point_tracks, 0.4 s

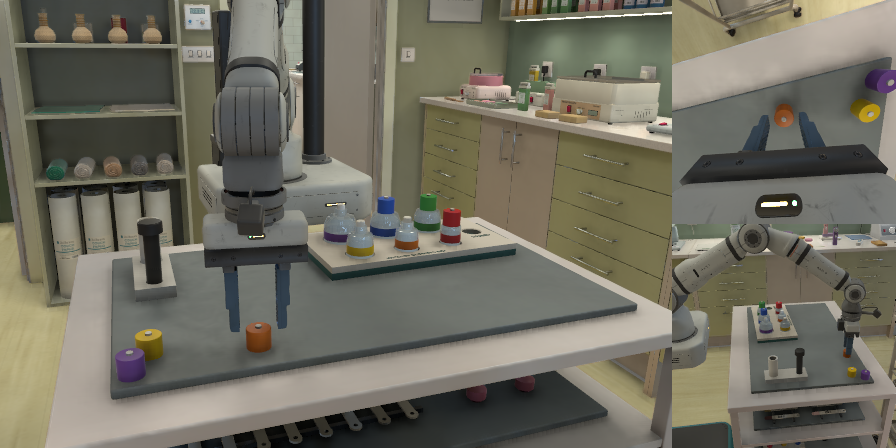R -89 107 691, -1 95 30, -98 5 -18, 42. Base. Camera 351, 1 -96 -29
0: (253.9, 216.5, 0.656)
1: (284.2, 314.5, 0.697)
2: (229.9, 318.5, 0.686)
base: (0.000, 0.000, 0.000)

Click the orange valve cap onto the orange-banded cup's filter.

0: (254.3, 224.1, 0.657)
1: (284.0, 322.0, 0.697)
2: (229.7, 325.6, 0.687)
